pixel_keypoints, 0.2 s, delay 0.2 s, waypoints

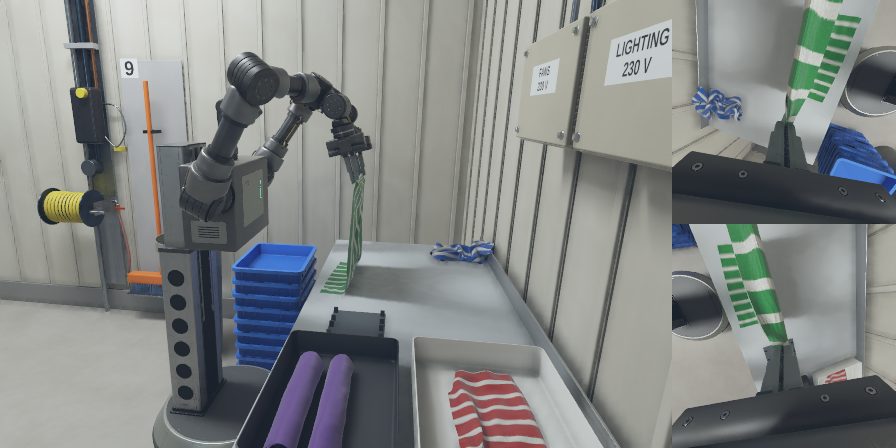R 55 -141 1278, 25 95 21, 96 -21 -20, 2. L 92 -184 1530, 25 95 20, -96 21 20, 3. Base. Camera 558, 1 -97 -25

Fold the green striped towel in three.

R524401506533459504537458506 L534398504537448504541447506 B499500500
